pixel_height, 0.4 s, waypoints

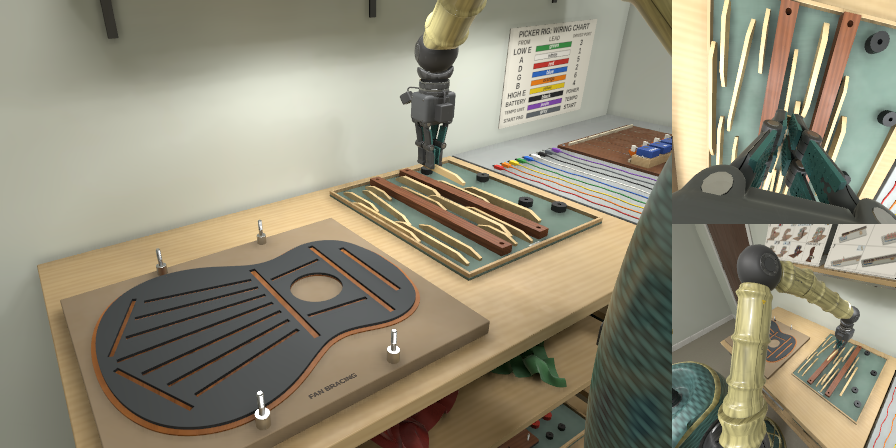R 202 381 1087, 0 100 0, 89 0 45, 6. Base. Camera 501, -1 45 90, 100 2 0

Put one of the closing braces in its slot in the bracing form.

R383174120499509500494 B500500500
